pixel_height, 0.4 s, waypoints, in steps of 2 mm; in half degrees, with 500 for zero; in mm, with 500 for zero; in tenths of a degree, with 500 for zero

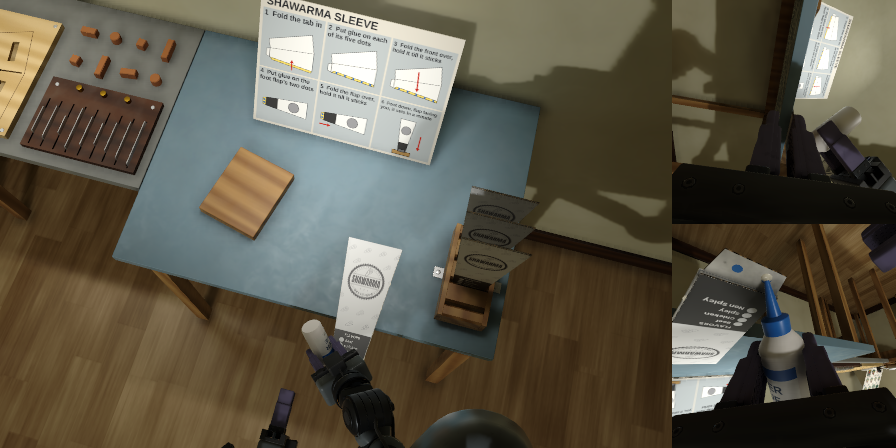R -29 1264 207, -38 70 61, -85 0 -52, 39. L -105 1342 128, 25 0 97, -1 -100 0, 13. Base. Camera 2091, 0 94 35, 100 0 0

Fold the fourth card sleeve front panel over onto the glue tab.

R321348415500500500462 L286395375 B500500500
